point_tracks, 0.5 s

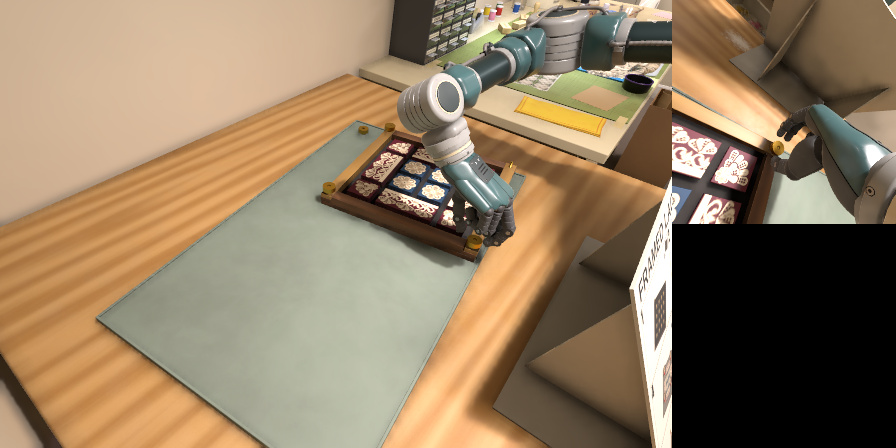R 227 11 689, 0 77 64, 82 36 -44, 32, tips 15 24 124, 24 70 126, 7 71 126, -10 40 66, -21 39 60. Base. Camera 522, 3 -75 -66
0: (492.4, 166.6, 0.613)
1: (459.7, 223.8, 0.701)
2: (490.6, 235.6, 0.678)
3: (0.015, 0.024, 0.124)
4: (0.024, 0.070, 0.126)
5: (0.007, 0.071, 0.126)
6: (-0.010, 0.040, 0.066)
7: (-0.021, 0.039, 0.060)
base: (0.000, 0.000, 0.000)

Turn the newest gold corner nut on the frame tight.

0: (489.8, 175.6, 0.621)
1: (461.7, 232.2, 0.707)
2: (484.1, 241.0, 0.690)
3: (0.015, 0.029, 0.124)
4: (0.024, 0.061, 0.126)
5: (0.007, 0.062, 0.126)
7: (-0.021, 0.039, 0.059)
